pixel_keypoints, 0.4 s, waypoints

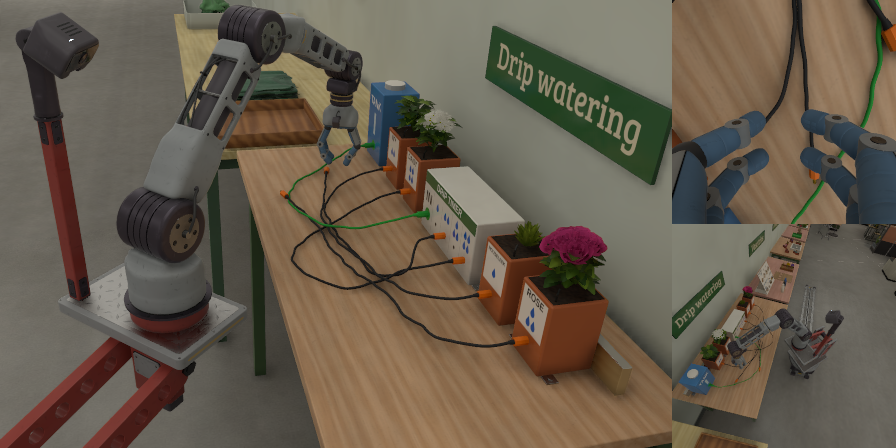R 7 -179 1786, -5 89 44, -99 -10 10, 29, tips 18 -22 146, 18 22 146, -18 22 147, -18 -22 146. Base. Camera 777, 4 -88 -47

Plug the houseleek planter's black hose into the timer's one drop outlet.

R492343549499404548480403546t501500500i500500500m500500500r500500500 B500500500
